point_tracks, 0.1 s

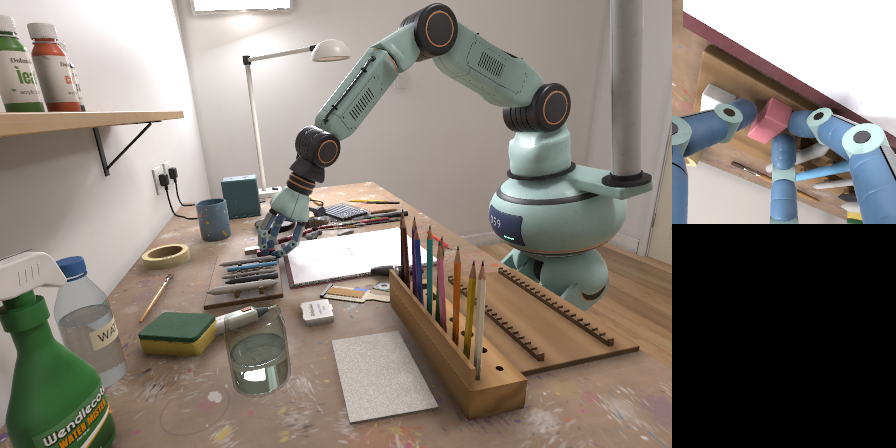R -145 59 839, -42 89 19, 22 30 -93, 20, tips 0 -30 147, 10 6 147, -10 6 147. Base. Camera 328, -7 -95 -30
0: (291.7, 201.1, 0.817)
1: (269.6, 246.0, 0.858)
2: (270.7, 252.5, 0.821)
3: (0.000, -0.030, 0.147)
4: (0.010, 0.006, 0.147)
5: (-0.010, 0.006, 0.147)
base: (0.000, 0.000, 0.000)

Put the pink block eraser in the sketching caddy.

0: (291.7, 200.8, 0.817)
1: (269.6, 245.6, 0.858)
2: (270.6, 252.3, 0.820)
4: (0.011, 0.006, 0.147)
5: (-0.011, 0.006, 0.147)
